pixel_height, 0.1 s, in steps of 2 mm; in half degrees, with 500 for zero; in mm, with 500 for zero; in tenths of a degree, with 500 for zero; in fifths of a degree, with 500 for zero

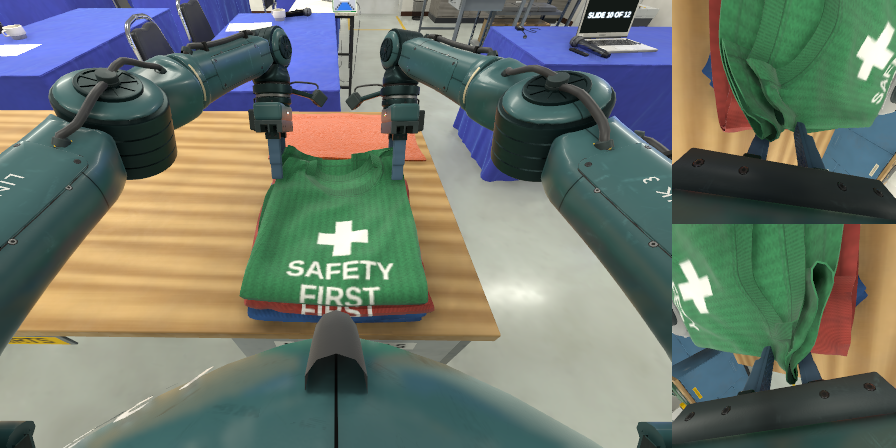R 118 331 437, 1 87 -48, 0 48 87, 30. L -112 329 437, 1 88 -48, -2 -48 -88, 30. Base. Head 0 48. Camera 1224, 0 74 67, 100 0 0

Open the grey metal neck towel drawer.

R394170447505500500500 L279168448505500500500 B500500500
